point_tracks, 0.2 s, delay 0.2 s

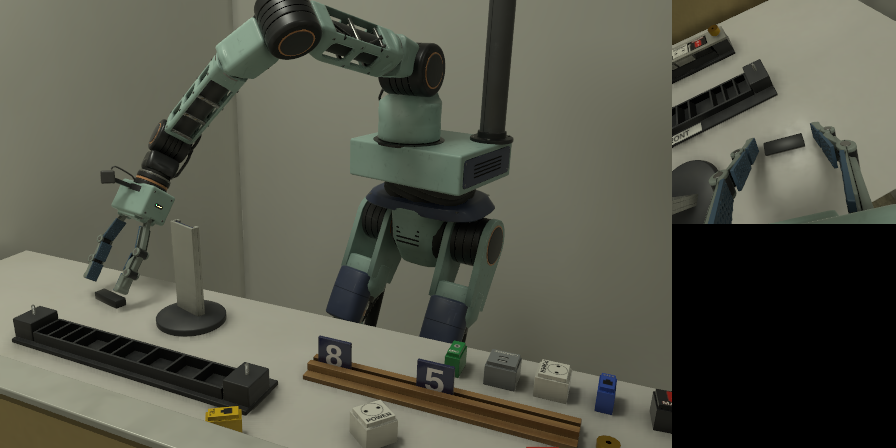R -418 98 1175, -37 91 -18, -78 -19 60, 86. Base. Camera 515, 0 -95 -32
0: (135.0, 216.6, 1.197)
1: (124.2, 283.3, 1.143)
2: (91.5, 269.4, 1.207)
base: (0.000, 0.000, 0.000)

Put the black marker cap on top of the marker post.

0: (139.0, 229.2, 1.203)
1: (128.4, 296.2, 1.150)
2: (95.4, 281.4, 1.212)
